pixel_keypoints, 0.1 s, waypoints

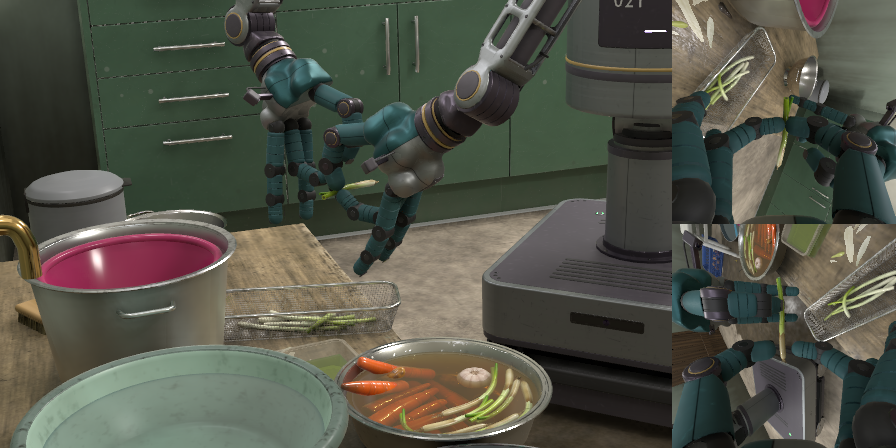R 11 -99 1716, 51 81 -30, -56 57 60, 24, tips 0 -27 208, 37 165 206, 0 25 211, -37 157 213. L 1 -53 1658, -65 41 64, -51 -86 3, 0, tips 0 17 208, 37 -132 229, 0 -11 210, -37 -132 229. Camera 985, -5 -95 -31

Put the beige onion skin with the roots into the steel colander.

R473329512514392512499417513t500500500i500499500m500500500r500504496 L546408500496446500501461500t500498499i500500500m500504498r500500500
